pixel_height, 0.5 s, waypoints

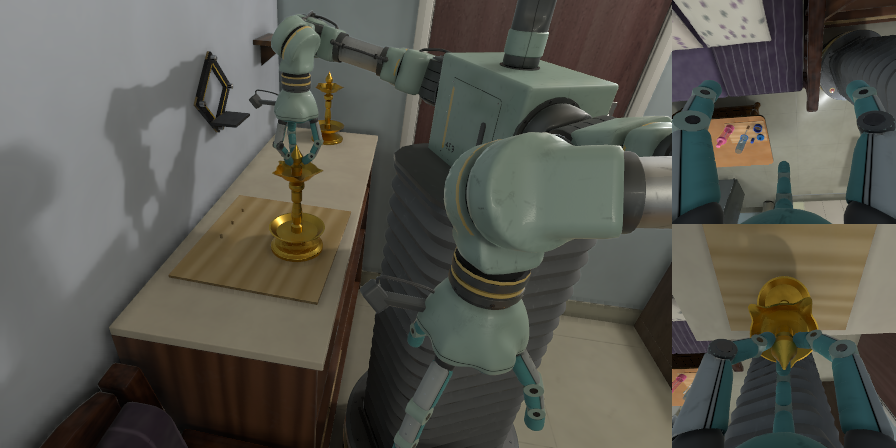R -72 371 864, 0 100 0, 68 0 74, 24, tips 0 -20 146, 17 10 146, -18 10 146. L 134 372 265, 0 100 0, -27 0 96, 142, tips 0 82 147, 71 -41 147, -71 -41 147. Base. Camera 624, 2 53 85, 100 -5 0

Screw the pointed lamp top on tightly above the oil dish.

R295156253500644499485t500512495i485491493m514492493 L449396253500500500500 B500500500
